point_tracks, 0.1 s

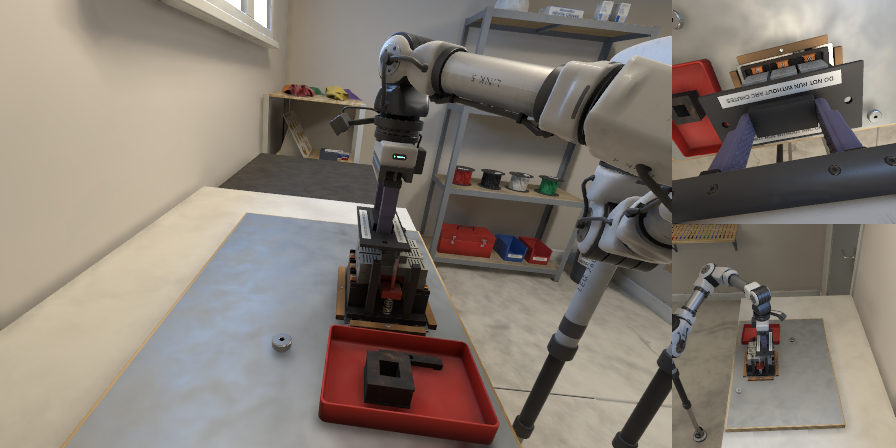R 73 -11 547, -11 92 37, 2 -37 93, 63. Base. Camera 364, 10 -92 -38
0: (394.5, 139.3, 0.503)
1: (384.0, 226.0, 0.509)
2: (378.7, 207.3, 0.586)
base: (0.000, 0.000, 0.000)

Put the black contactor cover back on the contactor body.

0: (406.9, 140.5, 0.507)
1: (396.2, 224.9, 0.519)
2: (390.4, 208.9, 0.585)
